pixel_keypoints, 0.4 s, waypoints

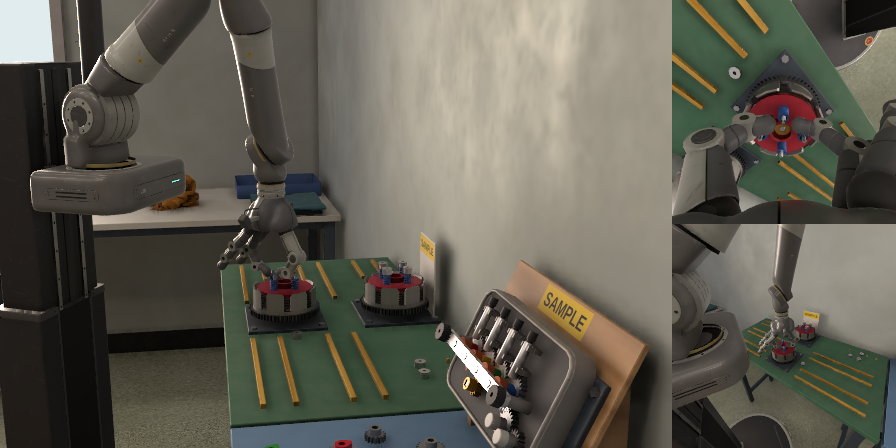R -136 112 1724, 1 98 22, -80 -12 58, 19, tips 0 -23 158, 30 124 157, 0 20 160, -30 124 157. Base. Camera 594, -1 -98 -22

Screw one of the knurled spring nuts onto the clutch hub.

R452480477463564476445559479t500497500i500500500m500504500r500500500
